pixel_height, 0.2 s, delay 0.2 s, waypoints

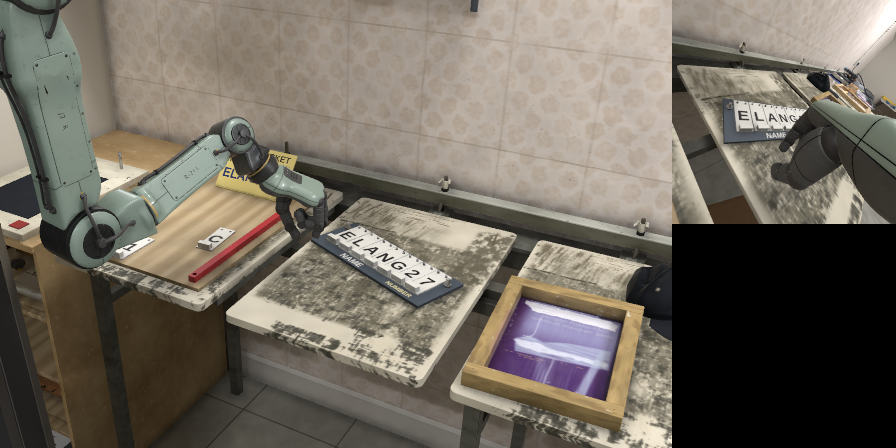R -55 717 1346, 6 99 9, 100 -6 0, 10, tips 20 35 148, 21 78 150, 8 51 88, -13 48 80. Base. Camera 800, 1 46 89, 100 -1 0

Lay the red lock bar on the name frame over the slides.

R265224079506534502500t500500500i500499500m500500500r500500500 B500500500
